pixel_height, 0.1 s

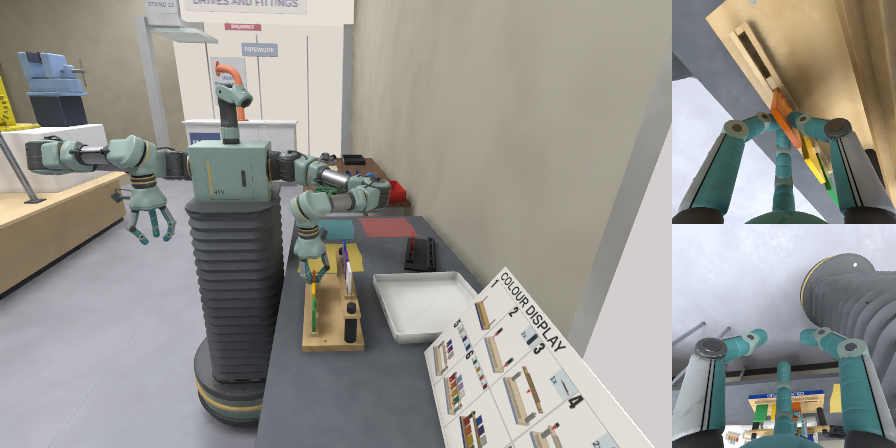R -514 387 862, 1 100 0, 56 0 83, 44, tips 0 -30 146, 26 15 147, -26 15 146. L -65 529 873, 5 100 3, 100 -6 6, 5, tips 0 14 146, 7 -5 144, -7 -5 144. Base. Camera 617, 1 37 93, 100 -1 0

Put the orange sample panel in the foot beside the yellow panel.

R155235229500500500501t500500500i500500500m499501500 L311278086500500500501t500501500i501499500m499499500 B500500500
